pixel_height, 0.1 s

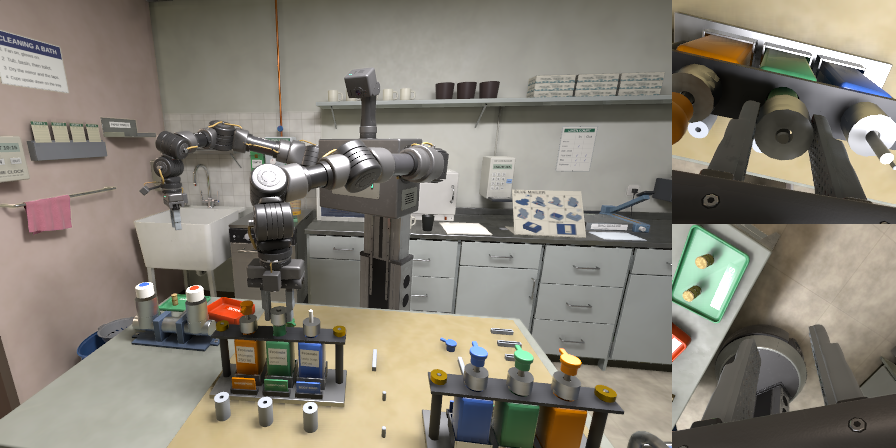R -577 300 1152, 1 100 0, -60 1 80, 38. L -124 365 640, 1 100 3, 100 0 -9, 37. Base. Camera 553, 0 25 97, 100 0 0

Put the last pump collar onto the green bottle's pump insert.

R176224253500500500500 L278316180500500500464 B500500500
